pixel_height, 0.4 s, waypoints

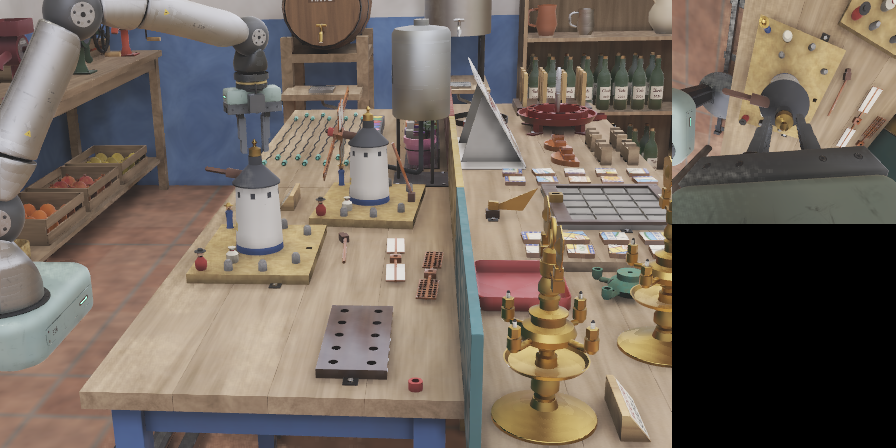R -179 406 1798, -1 100 0, 95 1 32, 34. Base. Camera 647, -1 31 95, 100 3 0

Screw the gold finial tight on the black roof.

R253146240500501500500 B500500500
